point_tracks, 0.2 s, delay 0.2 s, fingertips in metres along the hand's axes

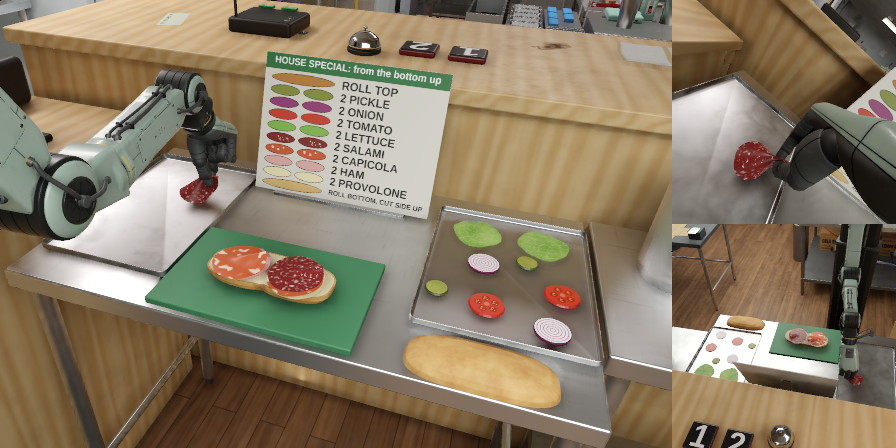R -266 -102 1137, -3 83 55, 22 -53 82, 0, tips 20 41 147, 23 62 148, 8 54 76, -13 51 67. Base. Camera 609, 4 -84 -54
0: (205.1, 122.6, 1.071)
1: (208.8, 177.4, 1.129)
2: (212.6, 173.1, 1.145)
3 thumb: (0.020, 0.041, 0.147)
4 index: (0.023, 0.062, 0.148)
5 middle: (0.008, 0.054, 0.076)
6 ring: (-0.013, 0.051, 0.067)
base: (0.000, 0.000, 0.000)

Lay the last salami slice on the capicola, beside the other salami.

0: (205.2, 108.9, 1.036)
1: (208.9, 166.3, 1.094)
2: (212.8, 162.1, 1.110)
3 thumb: (0.021, 0.049, 0.145)
4 index: (0.024, 0.056, 0.146)
5 middle: (0.008, 0.053, 0.077)
